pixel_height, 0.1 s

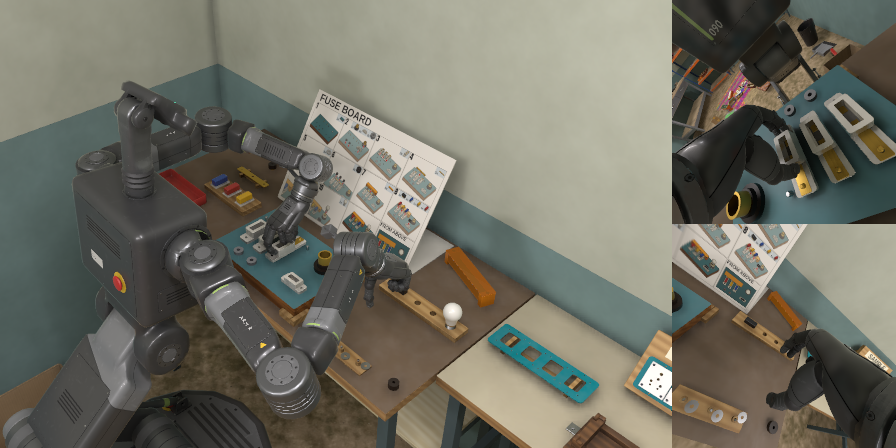R 115 1100 1158, 0 100 0, 74 -1 67, 68, tips 15 5 124, 24 88 125, 6 88 125, -10 40 66, -21 39 60. L -128 1199 1446, 0 100 0, 73 0 68, 50, tips 15 -14 124, 24 -79 125, 6 -79 125, -10 -42 56, -22 -42 51. Base. Camera 1272, 1 62 79, 100 -1 0

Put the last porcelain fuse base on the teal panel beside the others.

R383292172500500500500t500500500i500500500m500500500r500500500l500500500 L282244068500500500485t502473494i499513498m500513496r500500500l500500500 B500500500
